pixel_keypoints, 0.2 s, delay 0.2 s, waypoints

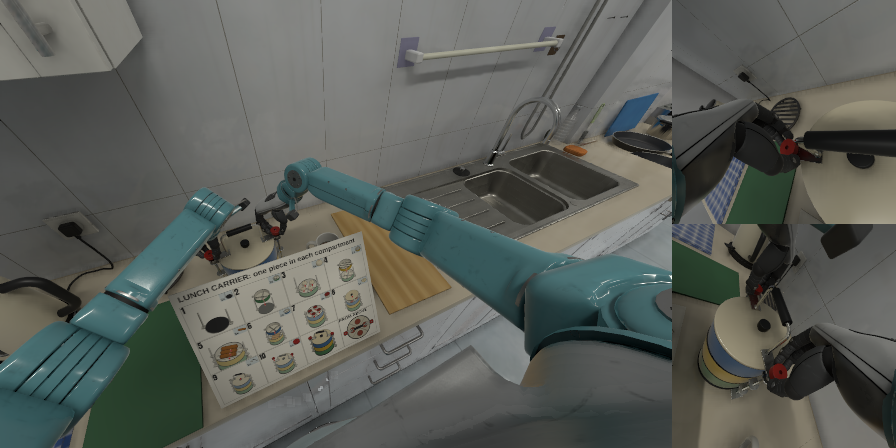R -177 16 688, 0 71 71, -96 -20 20, 23, tips 15 27 125, 24 65 125, 7 65 125. L -332 79 626, 1 71 71, 94 23 -24, 23, tips 15 -28 125, 24 -66 125, 6 -66 125. Base. Head -26 45. Camera 684, 0 -71 -70

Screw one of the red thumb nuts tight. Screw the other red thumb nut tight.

R430458502441510497436504504t501516496i499494498m499493497 L354494500374548496373539504t501484496i499506499m500506498 B500500500 E504500
